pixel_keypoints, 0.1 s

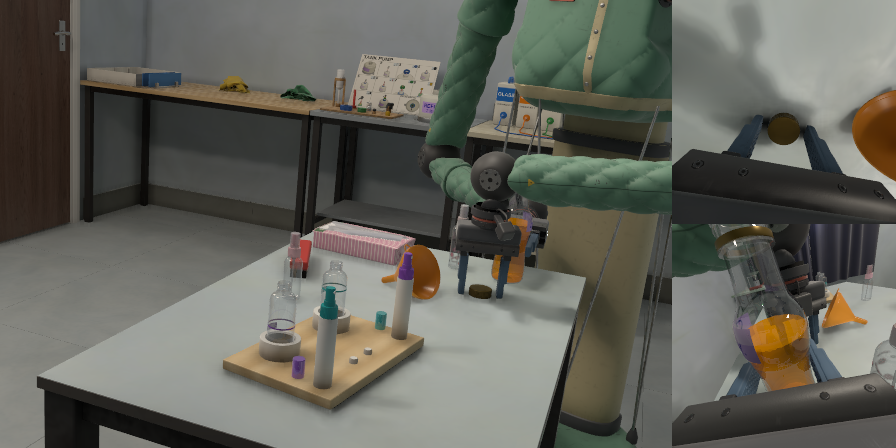R 334 44 1464, -37 33 -87, -93 -16 33, 58. L 263 118 1393, -8 97 24, -99 -11 9, 58. Base. Camera 449, 9 -96 -25

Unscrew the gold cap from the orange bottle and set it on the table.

R682501500690537501653527499 L651498500619589500665598500 B500500500
